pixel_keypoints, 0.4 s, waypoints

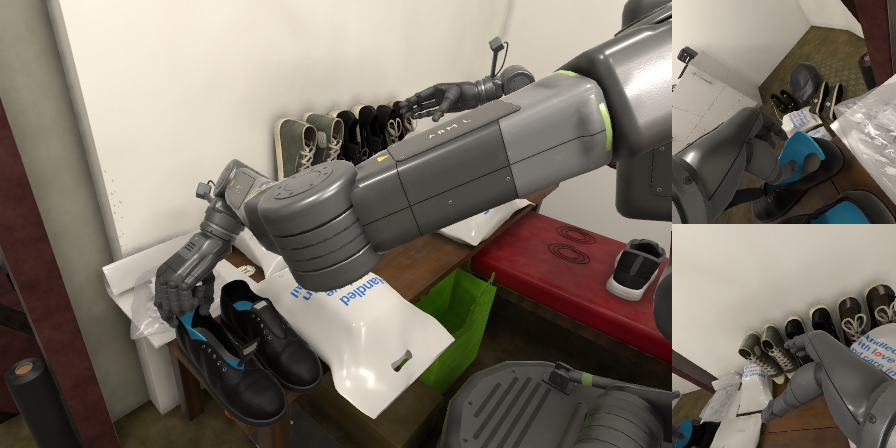R 197 -265 961, -80 57 -18, -49 -44 75, 96, tips 15 -12 123, 21 106 124, 4 106 125, -13 107 122, -28 104 102. L -237 144 657, -2 93 37, 73 -24 64, 22, tips 15 -21 124, 15 -72 125, 7 -44 74, -10 -40 66, -22 -39 60. Camera 558, 5 -87 -49

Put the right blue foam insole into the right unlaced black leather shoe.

R620292500599340500567323500 L343532499362627496341640503t500496500i500504500r500500500l500500500
